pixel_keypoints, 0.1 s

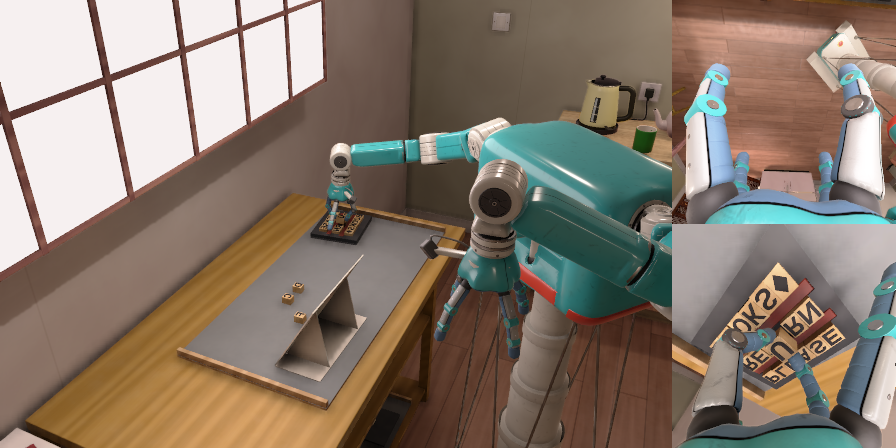R 14 -25 2028, -1 85 53, -94 -18 29, 22, tips 0 -21 123, 99 0 106, 0 15 121, -89 0 113. L 217 142 919, 2 87 50, -39 -45 80, 126, tips 0 73 123, 73 0 123, 0 -73 123, -73 0 123. Base. Camera 1043, -2 -87 -49

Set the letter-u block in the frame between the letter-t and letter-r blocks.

R505436506507488501499486499t500506498i500500500m500493497r500500500 L653540500 B500500500
